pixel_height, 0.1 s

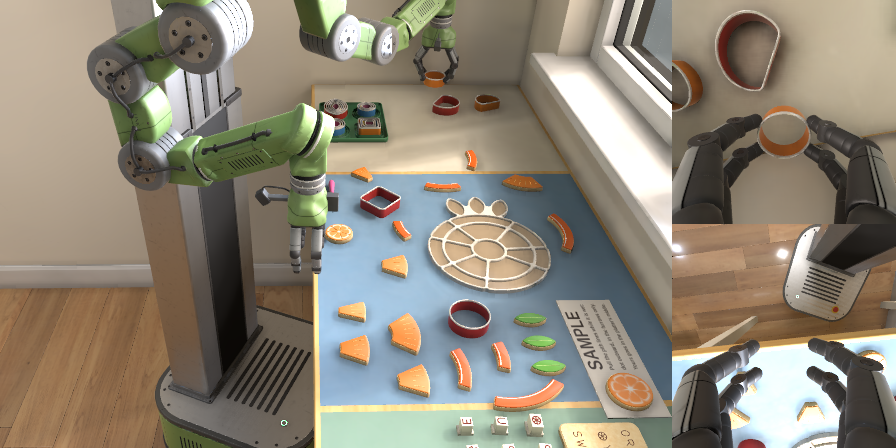R -37 757 924, 0 100 0, 5 0 100, 53, tips 18 -34 146, 18 35 146, -18 35 146, -18 -35 147. L 297 762 1751, 2 100 7, -98 0 20, 48, tips 19 32 147, 18 -32 146, -18 -31 146, -18 32 146. Base. Camera 825, 1 60 80, 100 -2 0

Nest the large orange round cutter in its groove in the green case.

R307253069500500500501t500500500i500500500m500499500r500500500 L421076066499516500485t500497500i500504499m500504499r500497499
